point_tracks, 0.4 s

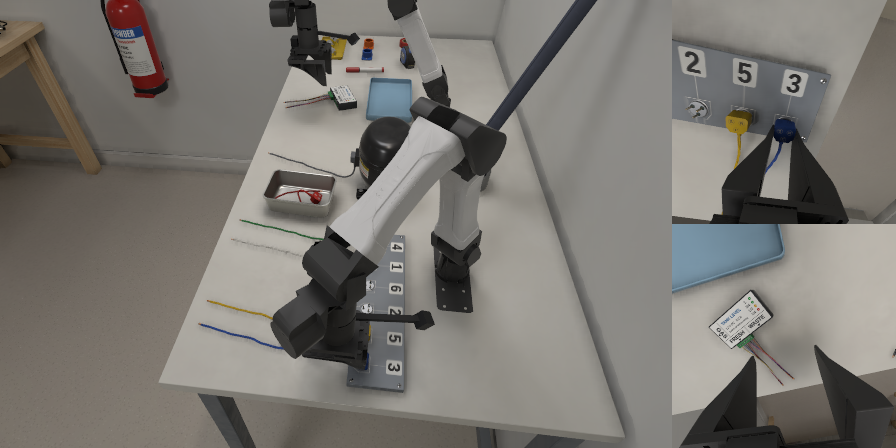R -27 -434 1232, 6 72 69, -18 69 -70, 75. L 44 226 707, 0 68 74, -12 73 -67, 24. Camera 700, -1 -70 -72
0: (322.6, 33.2, 1.149)
1: (329.0, 68.4, 1.266)
2: (322.8, 82.7, 1.199)
10: (365.0, 321.2, 0.619)
11: (359.9, 369.7, 0.693)
12: (362.0, 345.0, 0.722)

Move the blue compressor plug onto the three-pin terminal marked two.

10: (366.2, 303.9, 0.585)
11: (359.1, 355.1, 0.660)
12: (360.9, 335.6, 0.683)
